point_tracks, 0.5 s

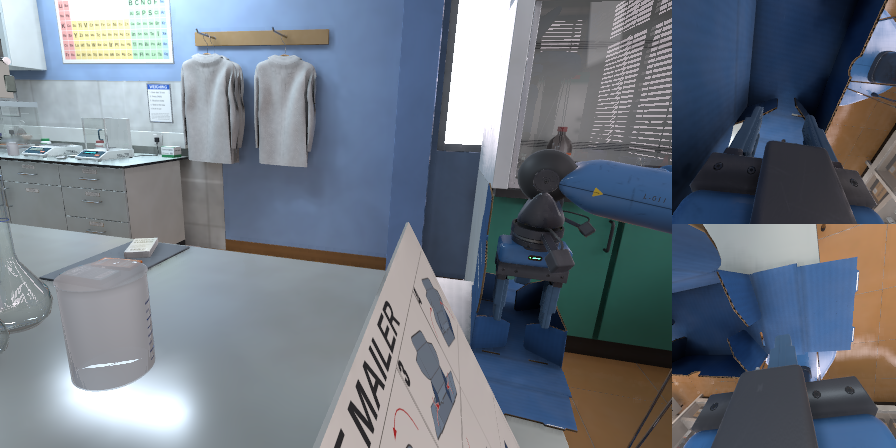R 400 117 843, -22 97 11, 29 -5 96, 0. L 295 143 629, -1 94 33, 95 11 -28, 58. Base. Camera 1167, 3 -96 -26
0: (537.2, 223.1, 0.829)
1: (522.5, 278.3, 0.833)
2: (521.0, 276.6, 0.852)
10: (533.0, 243.0, 0.589)
11: (546.7, 316.9, 0.618)
12: (493.5, 308.4, 0.640)
base: (0.000, 0.000, 0.000)

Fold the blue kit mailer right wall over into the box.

0: (584.8, 246.4, 0.857)
1: (543.6, 285.6, 0.852)
2: (537.7, 279.9, 0.922)
10: (529.6, 251.4, 0.591)
11: (545.2, 324.7, 0.619)
12: (490.8, 316.5, 0.641)
